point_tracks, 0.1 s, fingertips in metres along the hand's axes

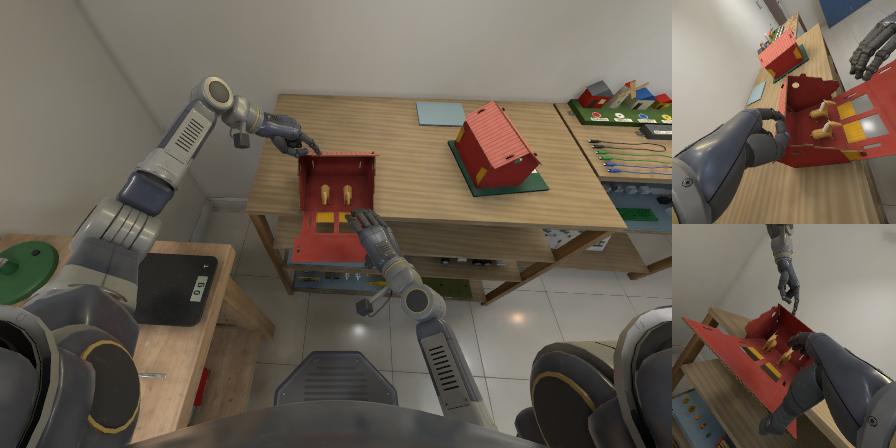R 58 42 681, -26 -4 97, -35 -93 -13, 96, tips 15 -21 118, 21 113 119, 4 114 121, -13 115 117, -28 112 97. L -111 -177 708, 12 48 87, -93 36 -7, 0, tips 32 -78 95, 29 -111 121, 5 -40 64, -10 -38 59, -22 -37 54. Base. Head 0 58. Camera 1510, 0 -53 -85
0: (376.9, 245.2, 0.565)
1: (365.1, 260.2, 0.688)
2: (349.9, 218.3, 0.673)
3 thumb: (0.015, -0.021, 0.118)
4 index: (0.021, 0.113, 0.119)
5 middle: (0.004, 0.114, 0.121)
6 ring: (-0.013, 0.115, 0.117)
7 little: (-0.028, 0.112, 0.097)
10: (279.7, 119.2, 0.604)
11: (289.7, 157.6, 0.707)
12: (296.8, 155.1, 0.709)
13 thumb: (0.032, -0.078, 0.095)
14 index: (0.029, -0.111, 0.121)
15 middle: (0.005, -0.040, 0.064)
16 ring: (-0.010, -0.038, 0.059)
17 little: (-0.022, -0.037, 0.054)
base: (0.000, 0.000, 0.000)
head: (0.001, 1.012)

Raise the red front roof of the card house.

0: (374.8, 231.9, 0.550)
1: (364.9, 252.7, 0.670)
2: (350.2, 208.8, 0.663)
3 thumb: (0.015, -0.020, 0.119)
10: (281.2, 121.1, 0.609)
11: (289.9, 159.3, 0.712)
12: (297.0, 156.9, 0.713)
14 index: (0.029, -0.108, 0.122)
16 ring: (-0.010, -0.037, 0.058)
head: (0.002, 1.011)
